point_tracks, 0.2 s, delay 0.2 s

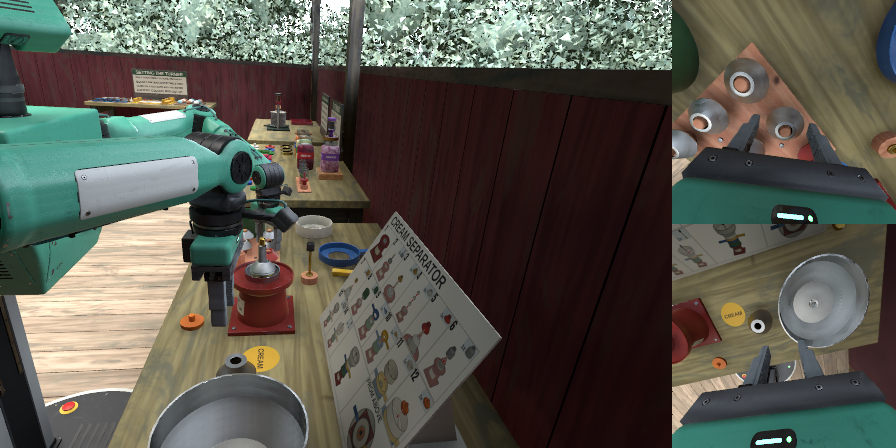R -161 119 565, -5 93 36, 7 36 -93, 41. L -206 56 1205, -6 93 37, 75 29 -60, 70. Base. Camera 537, 6 -93 -37
0: (217.7, 228.2, 0.523)
1: (226.1, 294.9, 0.594)
2: (217.5, 318.7, 0.537)
10: (267.4, 204.1, 1.161)
11: (277.1, 246.1, 1.178)
12: (258.0, 236.8, 1.232)
base: (0.000, 0.000, 0.000)

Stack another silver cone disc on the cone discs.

0: (217.3, 228.0, 0.523)
1: (225.9, 294.8, 0.594)
2: (217.2, 318.5, 0.537)
10: (267.3, 206.0, 1.163)
11: (277.1, 247.9, 1.181)
12: (257.9, 238.6, 1.234)
